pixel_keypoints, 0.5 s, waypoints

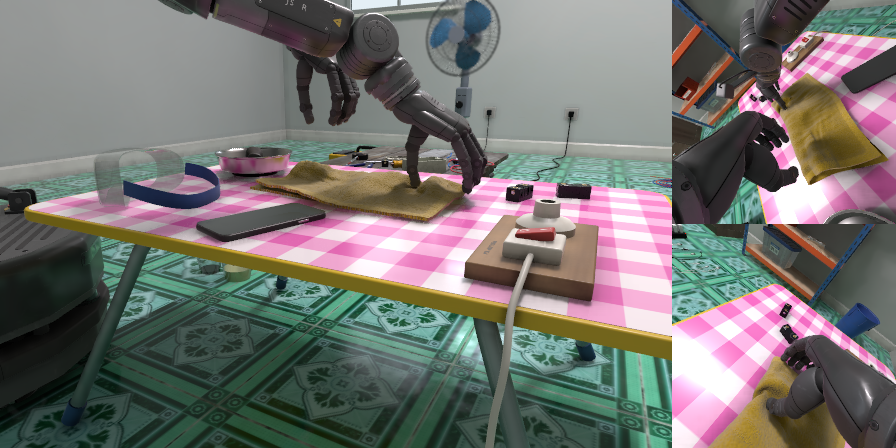R 160 -68 705, 7 90 44, 96 6 -27, 61, tips 15 9 124, 21 85 125, 4 85 125, -12 86 122, -28 88 109. L -24 -186 802, 1 96 28, -79 -17 59, 40, tips 15 -19 124, 21 -74 125, 4 -74 125, -13 -75 122, -27 -77 109. Camera 492, -1 -96 -28

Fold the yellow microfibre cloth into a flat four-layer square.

R608313505577431503633432508t500500500i500500500m500500500r500500500l500500500 Lt500501500i500500500m500500500r500500499l500500500
